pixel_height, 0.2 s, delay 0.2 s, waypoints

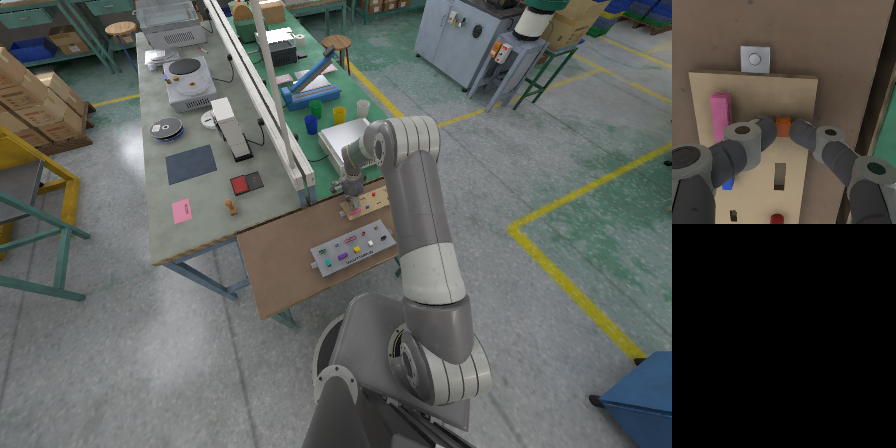R 67 848 610, 0 100 0, -44 0 90, 9, tips 0 -18 176, 30 124 157, 0 14 178, -30 121 161. Base. Head 20 60. Camera 884, 0 87 50, 100 0 0

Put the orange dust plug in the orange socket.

R350200042500500500491t500507497i500487510m500489495r500489508 B500500501 E498500
